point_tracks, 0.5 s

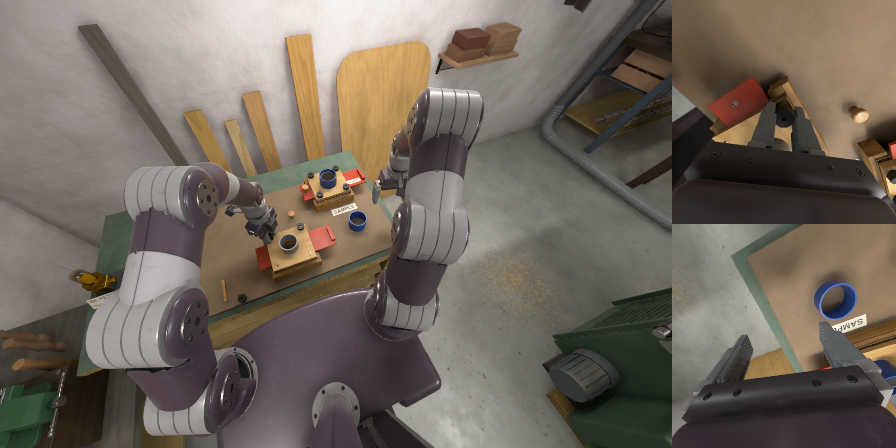R 188 -93 791, 0 53 85, -99 13 -8, 94. L -231 43 776, 0 54 84, 34 -79 51, 25. Base. Camera 1615, 0 -54 -84
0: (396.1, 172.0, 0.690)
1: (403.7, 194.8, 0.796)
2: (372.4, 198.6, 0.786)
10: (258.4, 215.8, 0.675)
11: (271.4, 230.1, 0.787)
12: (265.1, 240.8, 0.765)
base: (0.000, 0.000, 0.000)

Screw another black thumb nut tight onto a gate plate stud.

0: (396.2, 172.1, 0.689)
1: (403.8, 194.9, 0.796)
2: (372.5, 198.6, 0.786)
10: (258.4, 215.9, 0.675)
11: (271.4, 234.5, 0.778)
12: (265.6, 236.1, 0.774)
